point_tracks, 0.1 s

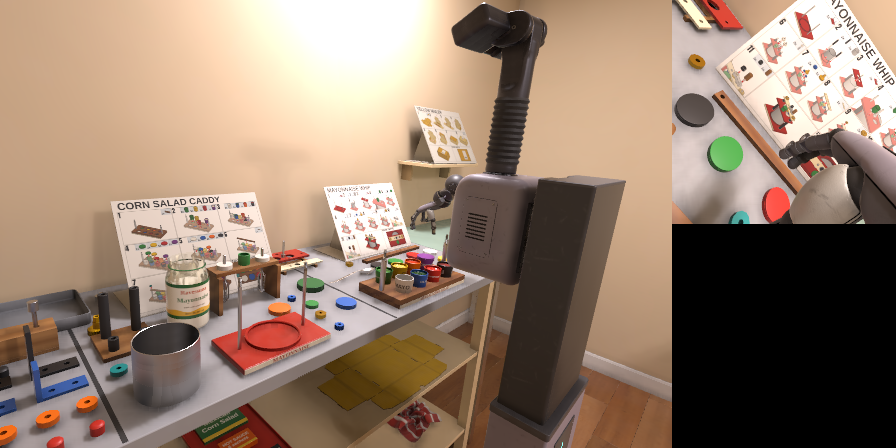R 319 19 1390, -6 97 22, -71 -20 68, 74, tips 13 -4 104, 20 82 105, 6 82 105, -8 34 55. Base. Camera 1317, 6 -97 -23
0: (425.9, 195.7, 1.364)
1: (433.5, 230.9, 1.358)
2: (411.3, 225.5, 1.422)
3: (0.013, -0.004, 0.104)
4: (0.020, 0.082, 0.105)
5: (0.006, 0.082, 0.105)
6: (-0.008, 0.034, 0.055)
base: (0.000, 0.000, 0.000)

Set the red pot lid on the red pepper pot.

0: (423.7, 200.2, 1.401)
1: (429.3, 234.7, 1.390)
2: (411.1, 228.6, 1.467)
3: (0.012, -0.004, 0.105)
5: (0.006, 0.083, 0.105)
